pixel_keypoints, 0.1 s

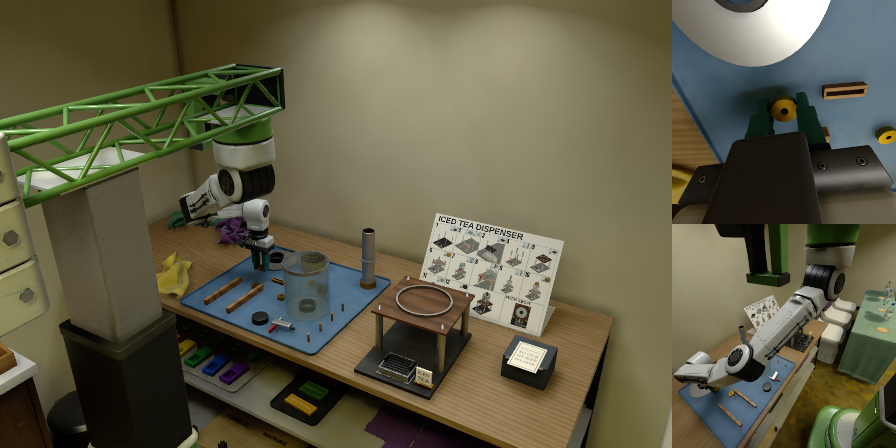R -270 154 2113, 2 91 42, 89 18 -42, 29. Base. Camera 1073, -2 -91 -42

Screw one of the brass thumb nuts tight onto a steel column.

R435511487434556484440557490 B500500500
